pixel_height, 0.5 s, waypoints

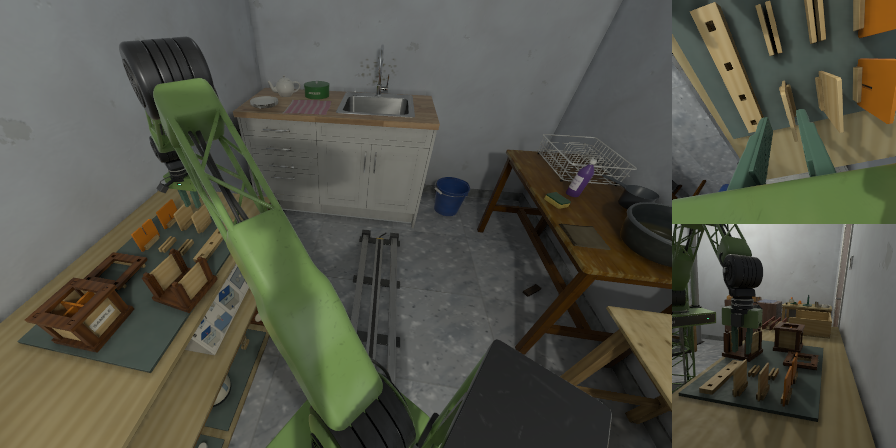R -542 635 857, 0 100 0, -98 0 19, 32. Base. Camera 767, 0 64 76, 100 0 0

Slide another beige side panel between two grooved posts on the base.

R196207112501500500500 B500500500
